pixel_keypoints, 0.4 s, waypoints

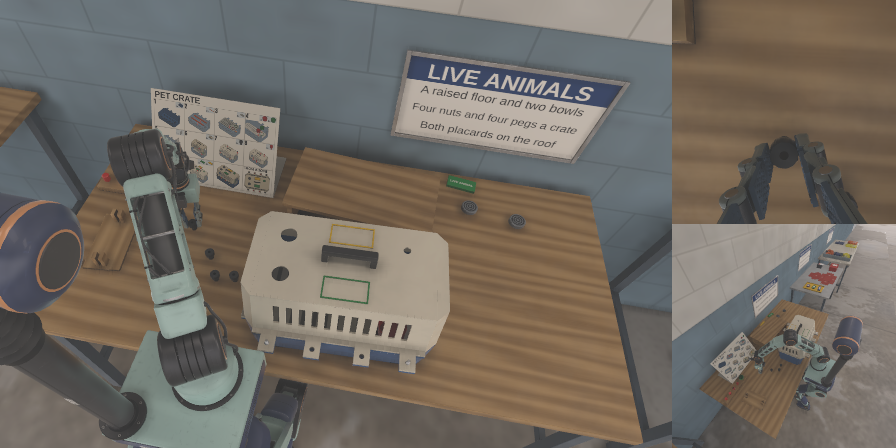R -441 -10 1364, -5 58 82, 99 -8 12, 26. Base. Camera 1192, 5 -58 -81

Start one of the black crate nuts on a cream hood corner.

R389426443390472443401464450 B500500500
